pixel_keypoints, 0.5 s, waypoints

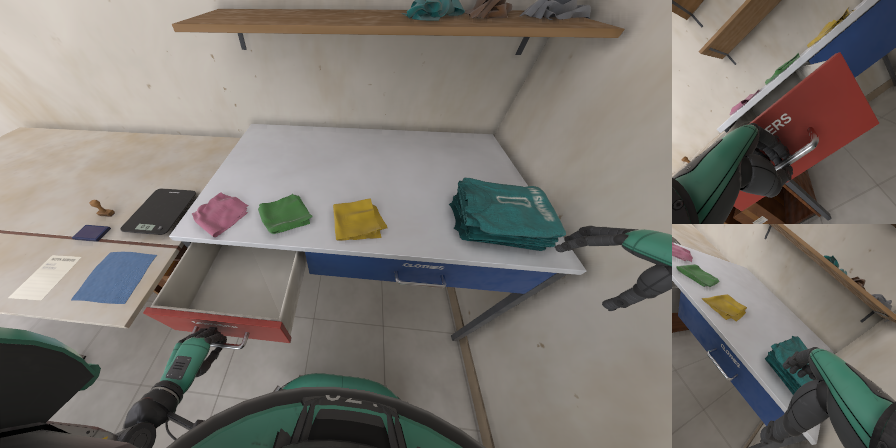R 432 84 384, -8 51 85, -23 -84 48, 88, tips 15 -5 125, 21 99 125, 4 98 125, -13 99 122, -28 99 105. L -300 314 573, 5 29 96, -9 95 -28, 1, tips 16 -44 122, 22 -59 125, 5 -60 124, -13 -62 122, -28 -60 109. Base. Head 6 46. Camera 1353, -1 -65 -76

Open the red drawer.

R848527496775618501729532494t500500500i500500500m500500500r500500500l500500500 L339737439374717450376708447t502479490i498518492m500508496r501505499l500503499
